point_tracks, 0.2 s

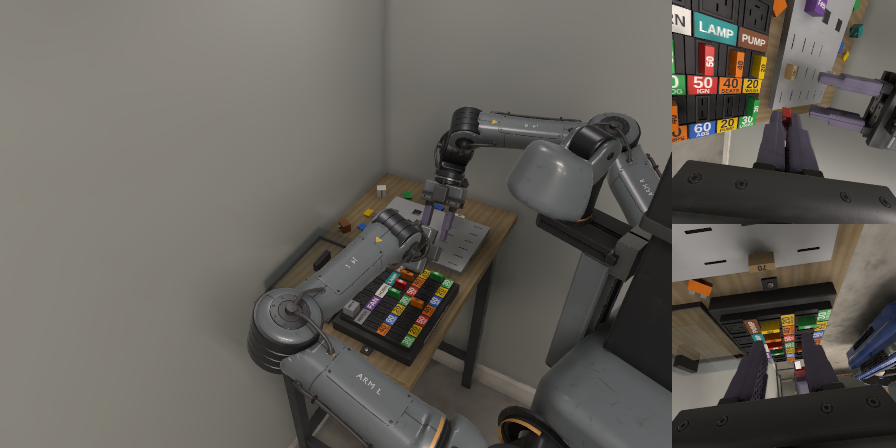R 237 22 1230, -24 96 13, 87 27 -42, 39. L 211 65 1158, 39 16 91, 33 -94 2, 8. Base. Camera 948, -7 -77 -64
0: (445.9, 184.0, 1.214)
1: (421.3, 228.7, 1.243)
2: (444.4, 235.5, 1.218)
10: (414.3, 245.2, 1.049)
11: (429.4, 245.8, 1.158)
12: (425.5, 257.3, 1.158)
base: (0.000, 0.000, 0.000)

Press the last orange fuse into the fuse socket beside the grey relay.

0: (423.9, 188.9, 1.234)
1: (401.3, 231.6, 1.283)
2: (428.1, 239.1, 1.254)
10: (412.4, 247.3, 1.035)
11: (422.5, 264.8, 1.140)
12: (418.8, 272.5, 1.134)
